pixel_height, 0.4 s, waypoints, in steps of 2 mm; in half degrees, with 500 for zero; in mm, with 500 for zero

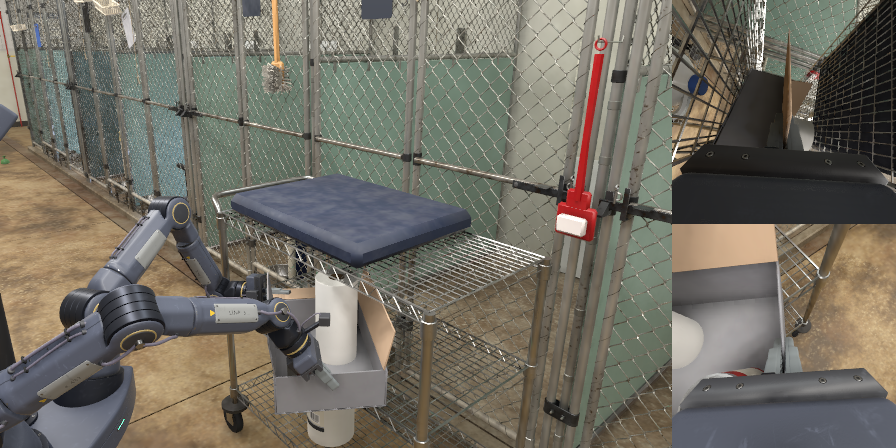R -8 732 1021, 59 80 7, 12 0 -99, 4. L -150 719 1437, 96 -8 -26, -2 -98 21, 3. Camera 1371, 0 33 95, 100 0 0

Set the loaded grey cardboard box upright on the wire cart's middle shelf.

R353374318501498499496 L300290323501499499497
